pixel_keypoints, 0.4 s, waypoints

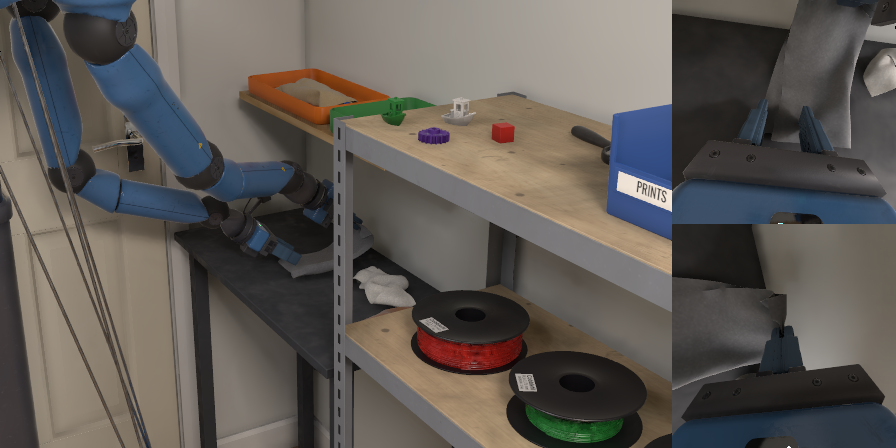R 42 -5 2217, 68 43 60, 53 -85 1, 4. L -107 70 2249, 76 44 48, 36 34 -87, 44. Base. Camera 899, 0 -93 -36

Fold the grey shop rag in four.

R482461500515500500519491500 L413509501457549502450537499 B500500500
